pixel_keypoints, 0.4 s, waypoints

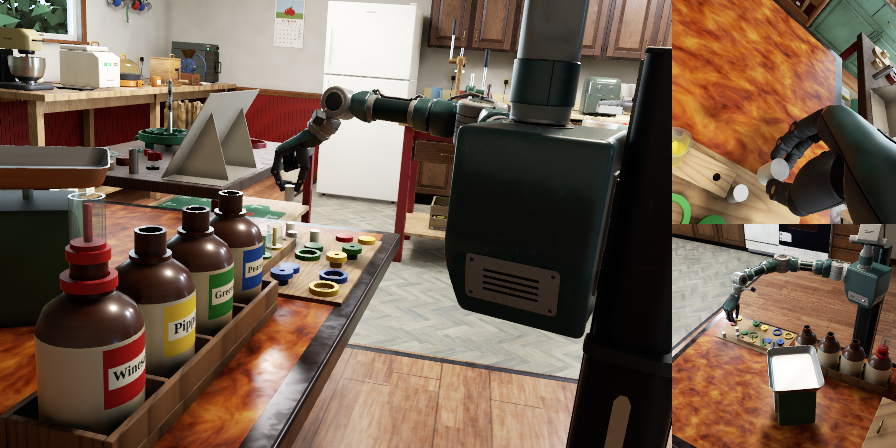R -105 -89 1434, -6 97 25, -96 -12 25, 16, tips 15 31 125, 24 63 126, 7 62 125, -10 42 58, -22 41 53. Base. Camera 1202, 7 -96 -25

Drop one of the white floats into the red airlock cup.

R446326428449410432440409428t501509498i499495499m500497499l500500500 B500500500
